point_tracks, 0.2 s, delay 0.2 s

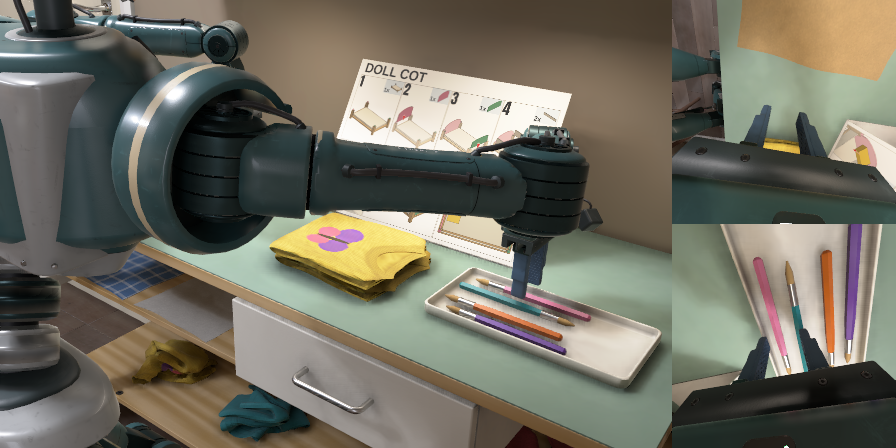R 284 87 1097, -1 91 41, -62 31 -71, 42. L -182 -107 1288, -1 91 42, 65 -31 70, 36. Base. Camera 568, 1 -91 -41
0: (536.2, 207.2, 1.047)
1: (535.1, 273.9, 1.119)
2: (516.5, 289.5, 1.075)
10: (227.3, 94.3, 1.238)
11: (242.4, 157.7, 1.308)
12: (218.4, 165.9, 1.269)
base: (0.000, 0.000, 0.000)

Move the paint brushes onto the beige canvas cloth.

0: (531.6, 209.3, 1.031)
1: (535.4, 272.8, 1.115)
2: (506.6, 297.2, 1.047)
